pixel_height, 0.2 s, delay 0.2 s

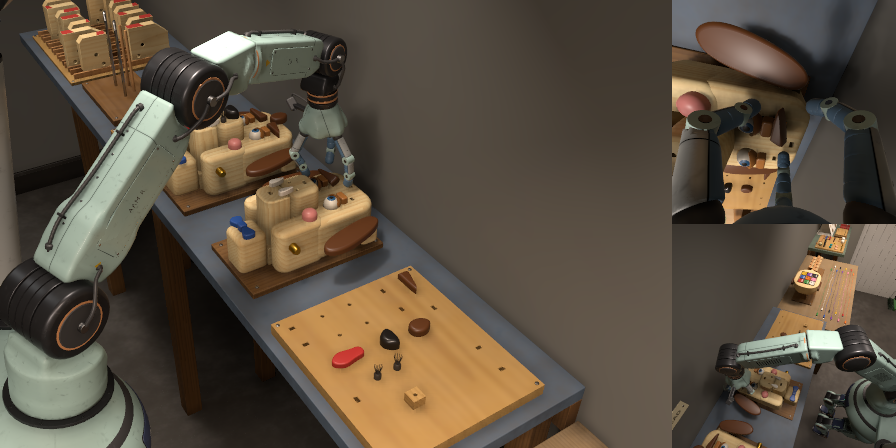R -8 847 1342, 4 100 2, 96 -4 26, 77, tips 0 -38 147, 33 18 147, -56 32 147. Base. Camera 957, 1 59 80, 100 -2 0

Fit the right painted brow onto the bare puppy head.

R333155154500493500520t500487500i512507500m500501500
